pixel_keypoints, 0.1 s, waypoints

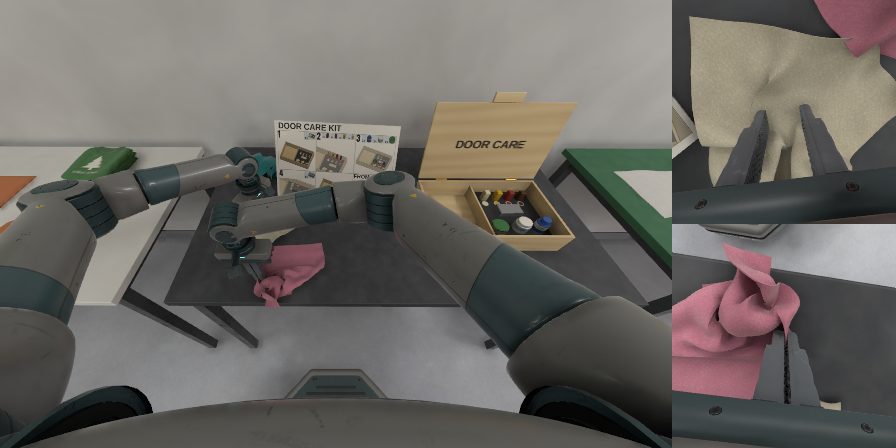R -227 152 712, 0 60 80, -100 0 0, 2. L -256 -4 850, 0 62 79, -42 71 -56, 37. Base. Head 0 52. Camera 682, 0 -62 -79

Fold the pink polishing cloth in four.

R410551485424582485420582485 L419466514424508517431494509 B500500500 E501500
